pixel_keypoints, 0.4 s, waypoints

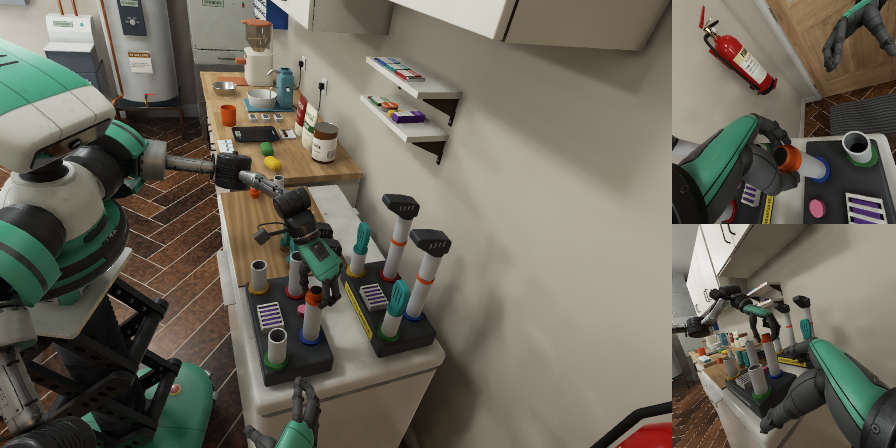R -109 331 676, -39 -18 90, 76 -61 21, 96, tips 15 -12 123, 21 106 124, 4 106 125, -13 107 122, -28 104 102. L -46 163 852, -11 79 60, -76 -46 46, 41, tips 16 -16 125, 24 -71 125, 6 -72 125, -10 -43 56, -22 -42 51. Base. Camera 857, 12 -79 -60

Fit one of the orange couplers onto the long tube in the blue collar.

R458842500413805500464737500t500500500 L485536485468584490492611482t500507500i500489500m500489500r500501504l501501501 B500500500
